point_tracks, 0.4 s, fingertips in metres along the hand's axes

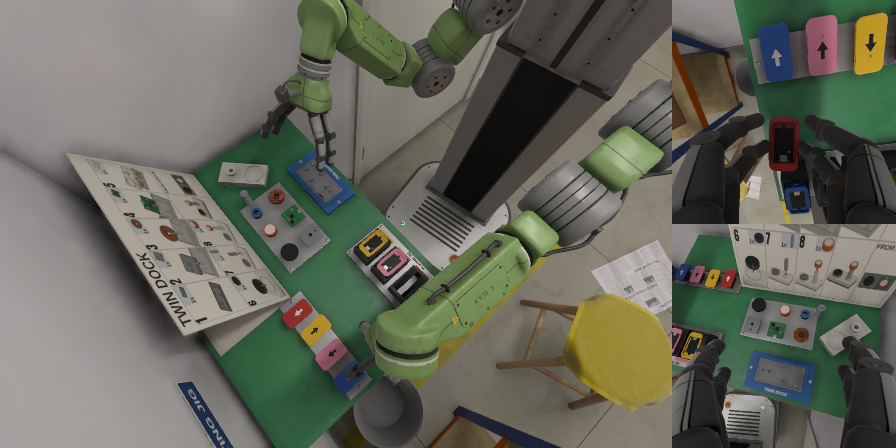R -82 -163 728, -26 75 61, -81 -51 28, 126, tips 18 -74 147, 18 74 147, -18 74 147, -18 -74 147. L 97 243 682, 2 36 93, -51 -80 32, 44, tips 18 30 147, 18 -30 146, -18 -23 149, -18 23 149. Base. Camera 798, -3 -36 -93
0: (308.2, 89.1, 0.654)
1: (324.1, 161.5, 0.707)
2: (269.7, 130.2, 0.748)
3 thumb: (0.018, -0.074, 0.147)
4 index: (0.018, 0.074, 0.147)
5 middle: (-0.018, 0.074, 0.147)
6 ring: (-0.018, -0.074, 0.147)
10: (392.5, 344.4, 0.570)
11: (375.6, 331.9, 0.692)
12: (393.8, 361.7, 0.672)
13 thumb: (0.018, 0.030, 0.147)
14 index: (0.018, -0.030, 0.146)
15 middle: (-0.018, -0.023, 0.149)
16 ring: (-0.018, 0.023, 0.149)
base: (0.000, 0.000, 0.000)

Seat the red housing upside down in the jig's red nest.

0: (308.1, 89.3, 0.654)
1: (324.0, 161.7, 0.707)
2: (269.6, 130.4, 0.748)
10: (394.8, 334.9, 0.550)
11: (392.9, 316.9, 0.672)
12: (389.5, 351.8, 0.655)
14 index: (0.018, -0.031, 0.146)
15 middle: (-0.018, -0.014, 0.147)
16 ring: (-0.018, 0.015, 0.147)
